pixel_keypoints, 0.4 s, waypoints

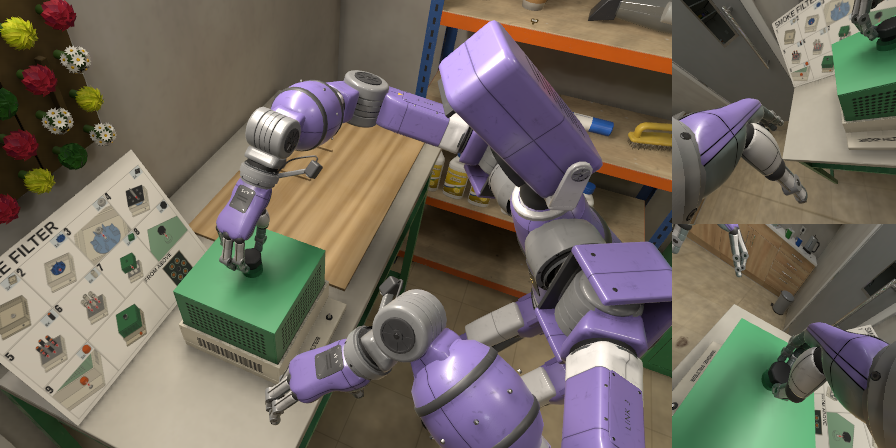R -152 55 873, -4 69 73, -54 60 -59, 32, tips 14 24 124, 24 72 125, 6 71 125, -10 40 64. L -27 246 707, -3 69 72, 99 -6 10, 96, tips 15 12 123, 21 -106 124, 4 -106 125, -13 -107 122. Base. Camera 882, 4 -70 -72

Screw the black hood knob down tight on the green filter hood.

R408473500425545483403546515t502516496i499491498m500491497r500500495 L481691499520749500440760499 B500500500
